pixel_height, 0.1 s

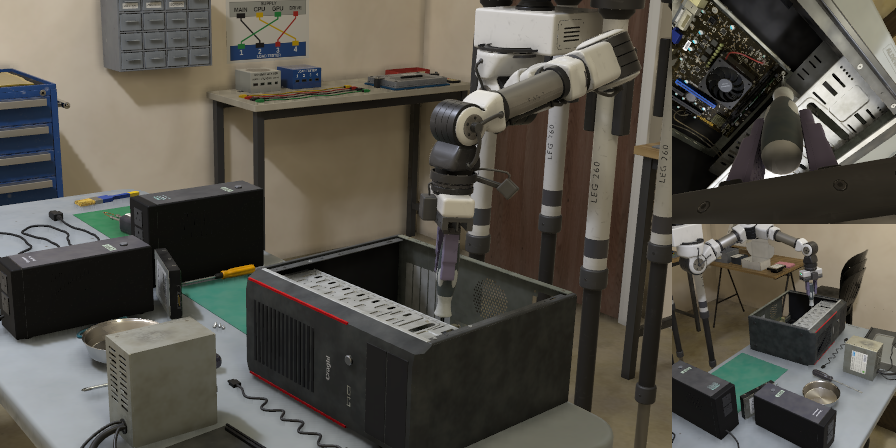R 173 490 1440, -5 100 -5, 10 -4 -99, 31. Base. Camera 731, 0 28 96, 100 -1 0

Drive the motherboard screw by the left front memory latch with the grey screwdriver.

R444267242502473501491 B500500500
